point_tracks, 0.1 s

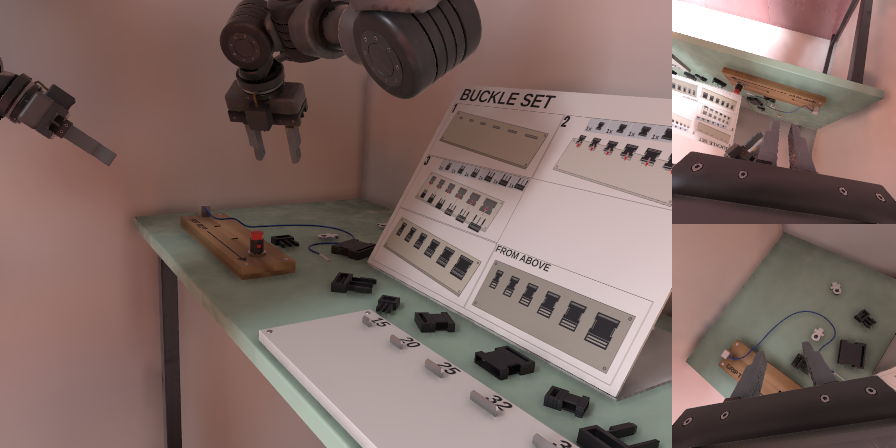R -94 -114 972, 10 69 72, 97 10 -23, 50. L -344 -102 905, 75 54 39, -39 -12 91, 14. Base. Camera 1064, 4 -97 -25
0: (262.7, 88.0, 0.886)
1: (256.1, 150.0, 0.980)
2: (297.4, 153.3, 0.963)
10: (28.8, 105.5, 0.859)
11: (104.3, 154.6, 0.921)
12: (105.2, 155.0, 0.890)
base: (0.000, 0.000, 0.000)

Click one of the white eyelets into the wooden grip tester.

0: (261.7, 93.8, 0.893)
1: (266.0, 154.4, 0.990)
2: (304.2, 156.9, 0.962)
10: (43.3, 102.5, 0.871)
11: (117.1, 150.7, 0.933)
12: (117.6, 152.0, 0.901)
